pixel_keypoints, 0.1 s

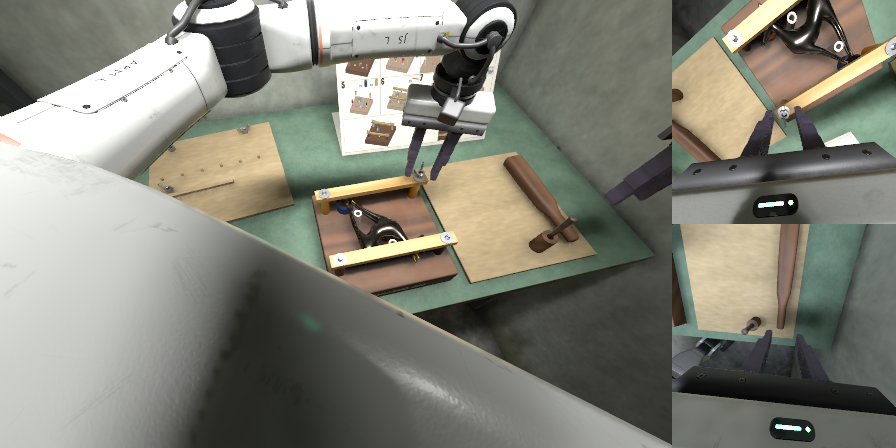R 524 -54 472, 0 52 86, 98 -15 9, 44. L 176 -110 544, 0 51 86, -98 -17 11, 40. Base. Head 28 59. Camera 540, 0 -51 -86

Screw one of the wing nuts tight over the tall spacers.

R864374501 L608342500572414499602419500 B500500500
